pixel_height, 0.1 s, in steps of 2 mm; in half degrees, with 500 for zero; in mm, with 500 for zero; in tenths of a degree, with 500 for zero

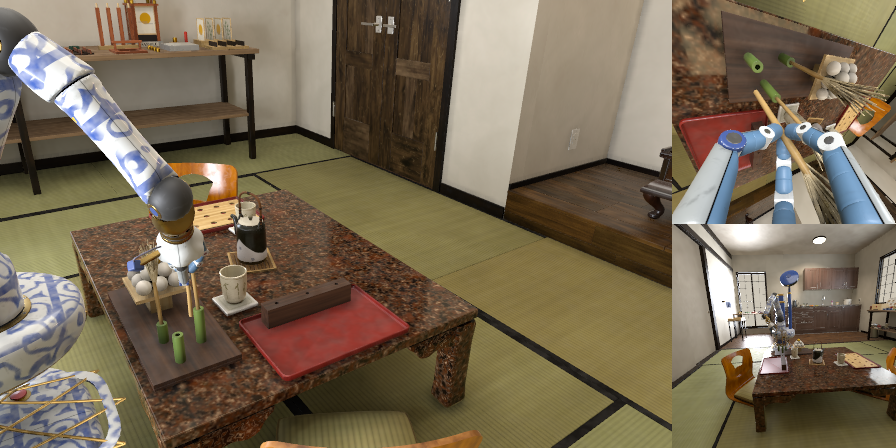R -298 527 940, -11 84 53, -18 -54 82, 5, tips 0 -11 146, 8 5 147, -10 6 147. Base. Camera 1099, 1 40 91, 100 -2 0

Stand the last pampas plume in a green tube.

R168280277499489501495t500508496i489493493m511494493
